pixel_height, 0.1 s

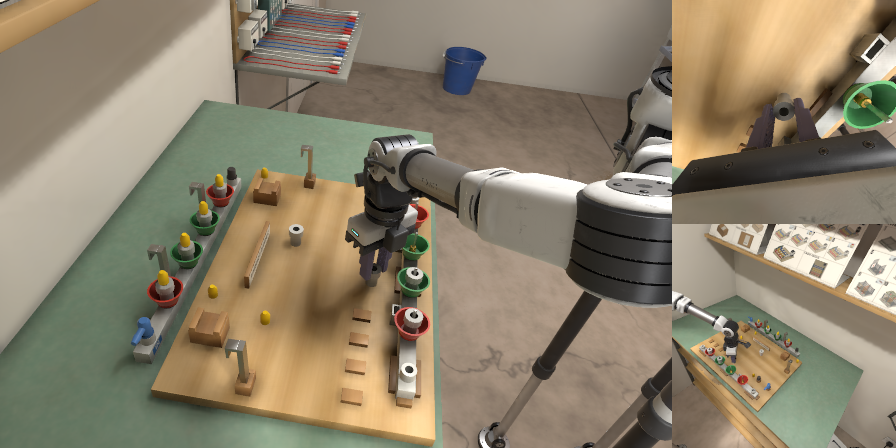R 118 592 596, 0 100 0, 81 0 59, 27. Base. Camera 652, 6 64 77, 100 -9 0

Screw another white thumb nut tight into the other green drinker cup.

R379252094500477500491
